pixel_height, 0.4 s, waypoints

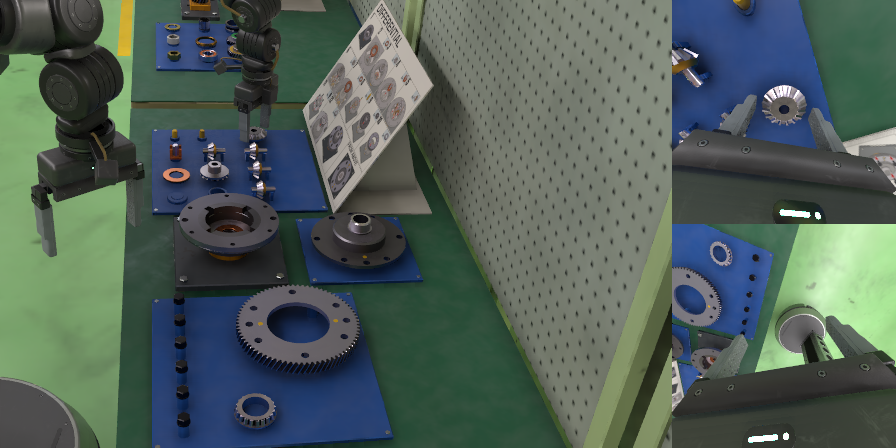R -254 675 968, 0 100 0, -75 0 -66, 110. L -98 955 1807, 0 100 0, 47 0 88, 74. Base. Camera 987, 5 55 83, 100 -9 0

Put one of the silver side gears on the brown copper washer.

R092229312 L254129029500500500477 B500500500
